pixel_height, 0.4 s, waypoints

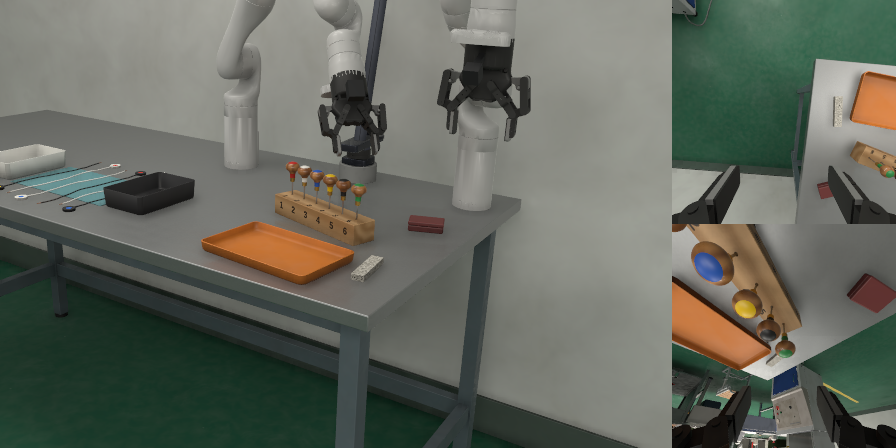R 53 320 1396, 14 82 -56, 97 -1 23, 67. L 245 230 1153, 0 100 0, -90 0 44, 85. Camera 512, 1 33 94, 100 -4 0

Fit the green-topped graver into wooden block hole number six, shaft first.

R354112254500500501518 L479129283
